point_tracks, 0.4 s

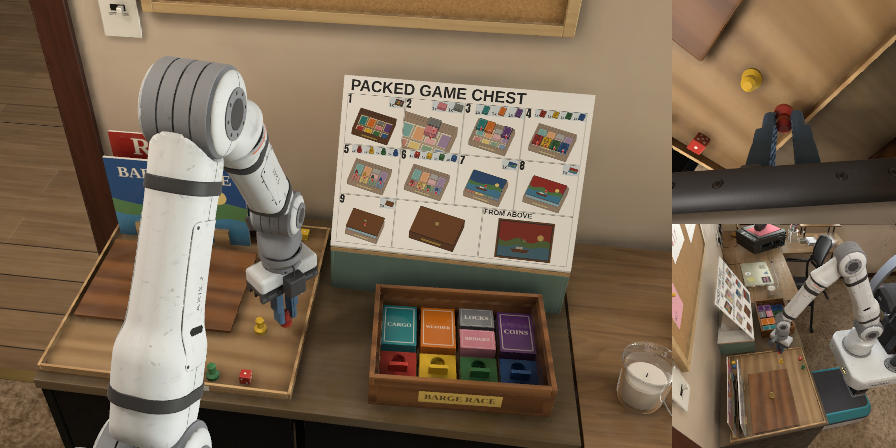R -87 152 1300, 1 77 64, 78 -41 47, 14. Base. Camera 1007, 0 -77 -64
0: (280.4, 260.2, 1.223)
1: (276.2, 316.4, 1.293)
2: (292.3, 307.3, 1.308)
base: (0.000, 0.000, 0.000)

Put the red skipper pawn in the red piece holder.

0: (301.1, 238.4, 1.176)
1: (298.4, 295.2, 1.250)
2: (309.6, 291.4, 1.256)
